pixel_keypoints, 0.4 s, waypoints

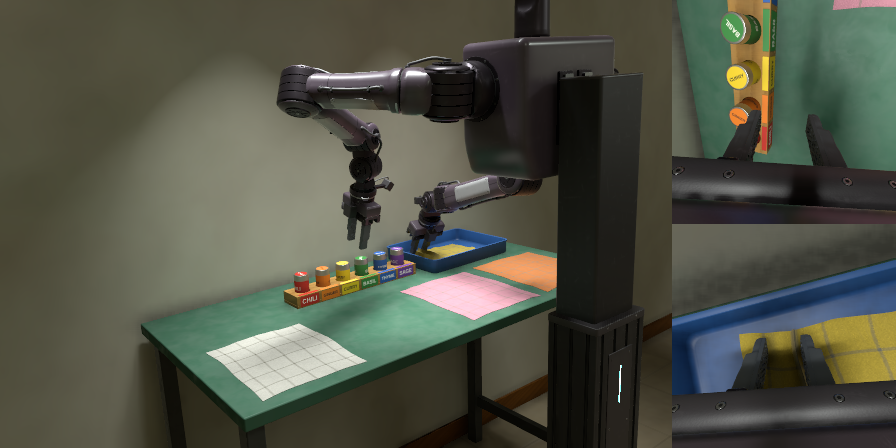R 275 86 2047, -15 75 65, 91 -15 39, 33. L 56 43 1635, -9 90 44, 55 41 -73, 45. Base. Camera 1412, -6 -97 -23

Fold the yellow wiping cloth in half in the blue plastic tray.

R588498499570541497588536500 L525461500527530500513515500 B500500500
